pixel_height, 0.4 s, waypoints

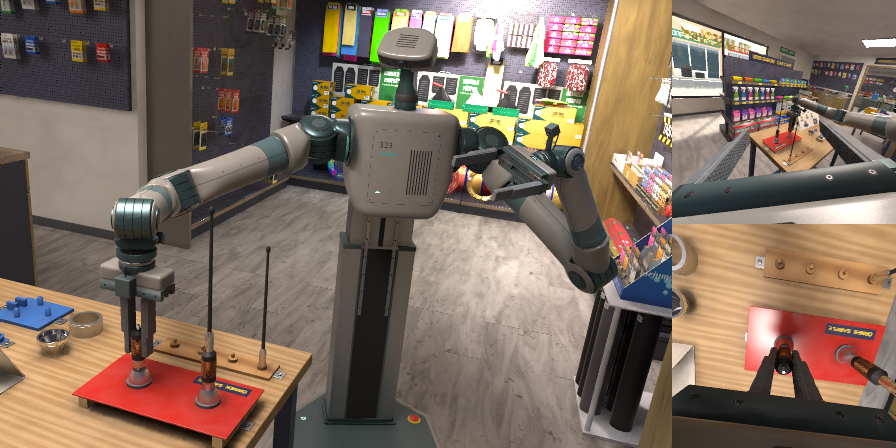R -328 588 973, 0 100 0, 95 0 -30, 26. L 324 252 1198, -88 12 -46, -47 -30 83, 128. Base. Camera 695, 3 30 95, 100 -8 0

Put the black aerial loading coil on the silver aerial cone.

R138347105500594500490 L476176443500500500500 B500500500
